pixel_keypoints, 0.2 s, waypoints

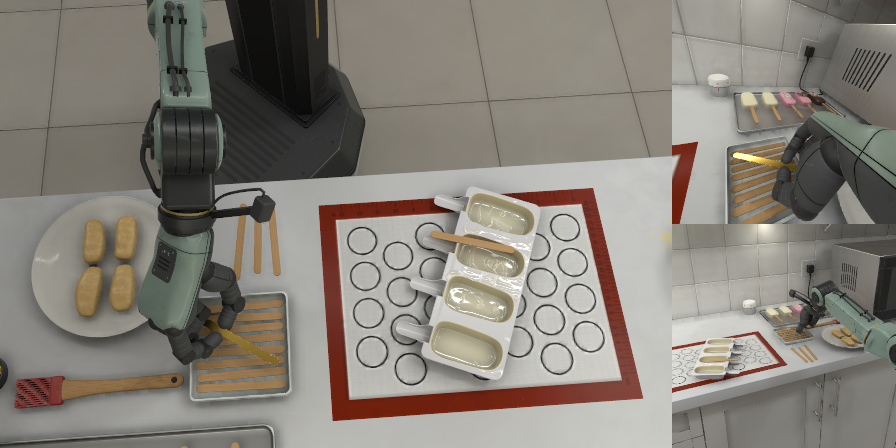R -145 141 849, 32 58 75, -58 74 -32, 0, tips 22 43 128, 25 67 130, 8 55 76, -14 52 67. Camera 865, 0 -38 -93

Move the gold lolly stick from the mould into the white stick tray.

R344603517393660518381682516t501505498i501495497m500499501r500500500
